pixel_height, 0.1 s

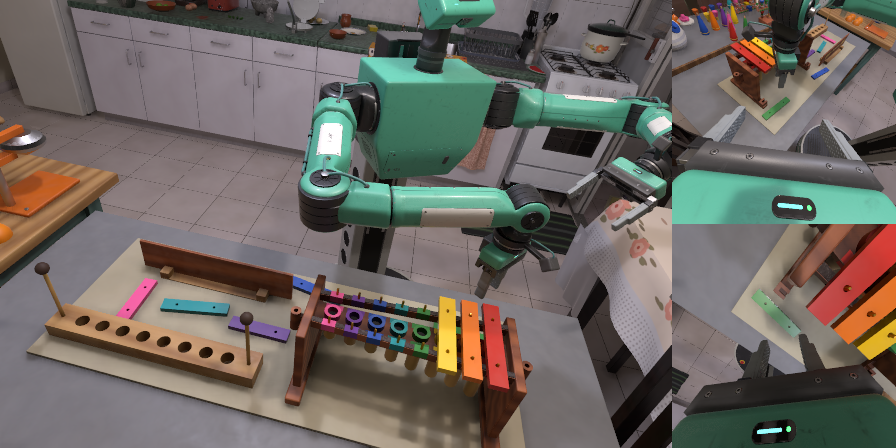R 390 613 634, -1 100 0, -78 -1 -63, 44. L 603 453 734, -76 59 -29, -36 0 93, 110. Base. Camera 811, 6 60 80, 100 -10 0

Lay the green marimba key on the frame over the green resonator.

R483296160500481499500 L593207358500500500500 B500500500
